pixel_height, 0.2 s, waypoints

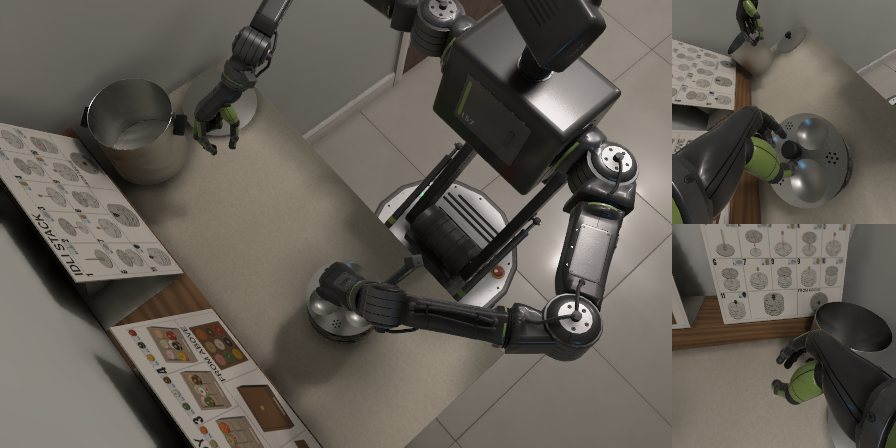R -217 1161 647, 14 84 -52, -98 3 -21, 25, tips 15 27 124, 23 66 125, 6 67 125, -10 40 66, -21 39 59. L 47 1184 331, 3 100 -2, 73 -3 -69, 24, tips 15 -20 124, 15 -74 125, 6 -44 74, -10 -41 64, -22 -40 58. Base. Camera 1349, 2 93 37, 100 -2 0

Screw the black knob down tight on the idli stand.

R221144190500500500501i500500500r500500499l500500499 L343290167501429500499t500501500i500501500m500500500r500500502l501500501 B500500500
